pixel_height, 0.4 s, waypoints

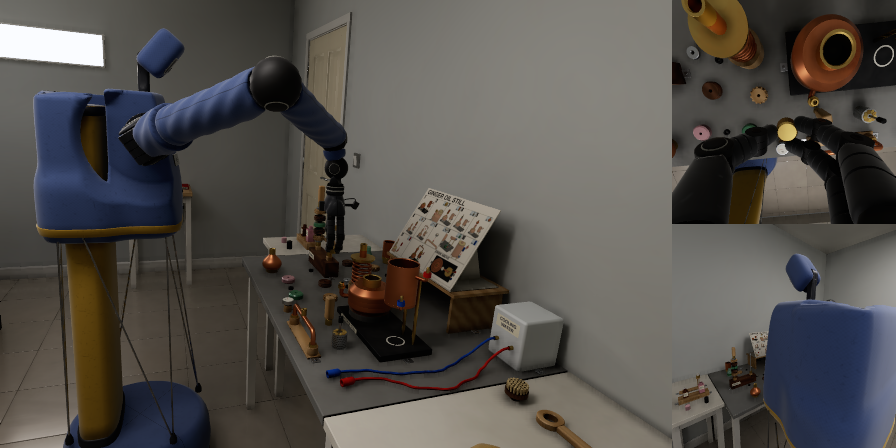R 15 424 1439, 1 100 -1, 20 -1 -98, 13, tips 0 -18 175, 15 22 177, -15 12 176. Base. Camera 656, 2 23 97, 100 -7 0

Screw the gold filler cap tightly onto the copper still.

R342261194499512499487t500525488i500470486m500490496
